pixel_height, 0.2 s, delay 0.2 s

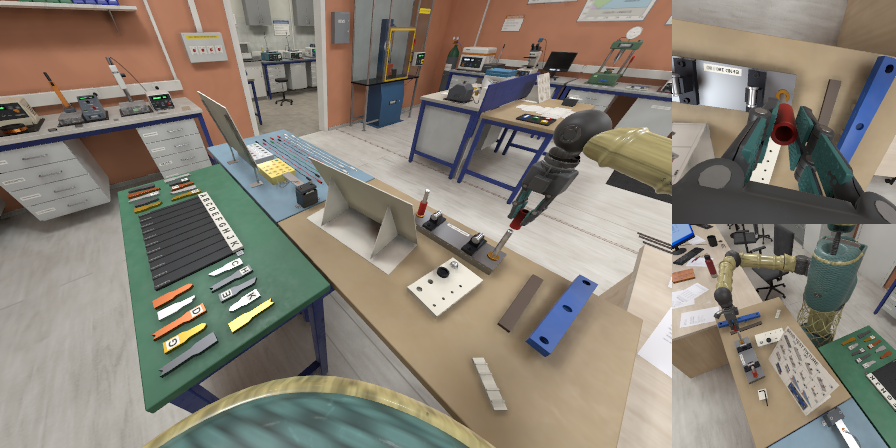R 536 399 503, 0 100 0, 51 0 -86, 23. Base. Camera 612, 0 65 76, 100 0 0

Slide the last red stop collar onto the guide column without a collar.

R520216207500500500478 B500500500
